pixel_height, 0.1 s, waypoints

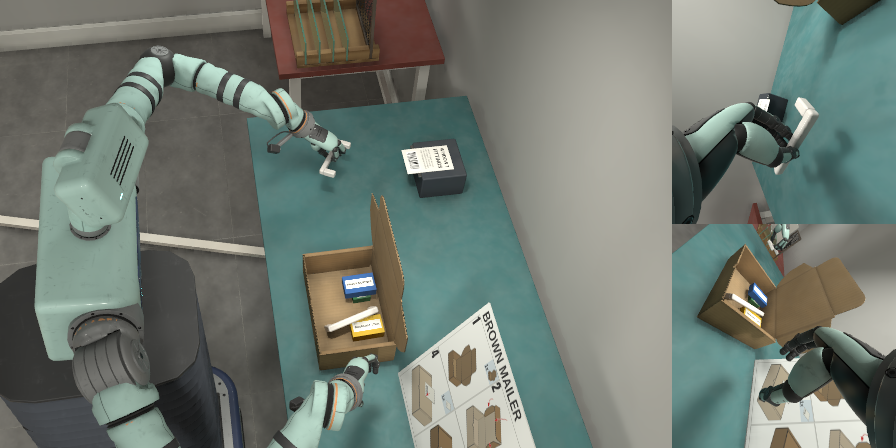R 94 1421 636, 32 95 6, 32 -17 93, 54, tips 12 6 105, 18 73 106, 3 73 105. L 26 1468 1248, 17 95 27, -95 8 31, 7, tips 13 -29 105, 20 -48 105, 3 -49 106. Base. Camera 1563, 2 81 58, 100 -3 0

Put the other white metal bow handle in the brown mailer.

R364385142500500500501t500500500i500500500m500500500 L327190104500537500493t502480492i498513495m500507497 B500500500
